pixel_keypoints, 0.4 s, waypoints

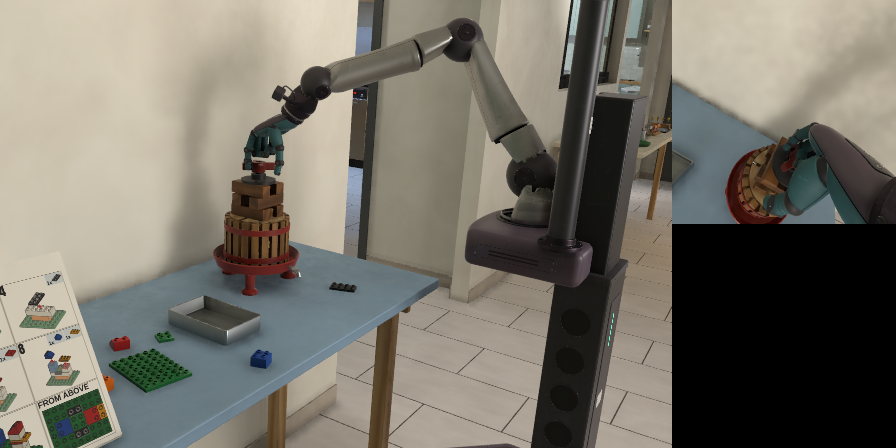R -174 -134 1631, -14 98 12, -84 -18 52, 48, tips 15 2 124, 16 87 126, 6 43 74, -10 41 66, -22 39 59. Base. Camera 620, 5 -96 -27

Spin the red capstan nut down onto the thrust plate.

R439336530445413529421407530t500500500i500506499m500500500r500500500l500500499 B500500500
